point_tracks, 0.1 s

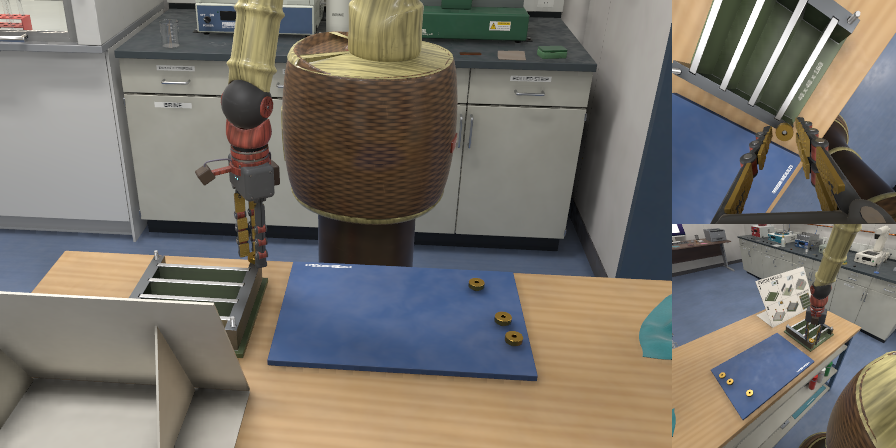R -145 48 1315, 0 88 48, -45 -43 78, 38. Base. Camera 749, 0 -88 -48
0: (251.0, 189.5, 1.258)
1: (260.5, 257.0, 1.293)
2: (248.7, 242.3, 1.338)
base: (0.000, 0.000, 0.000)

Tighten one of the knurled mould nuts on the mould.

0: (251.2, 189.8, 1.258)
1: (258.2, 251.8, 1.309)
2: (251.1, 247.7, 1.322)
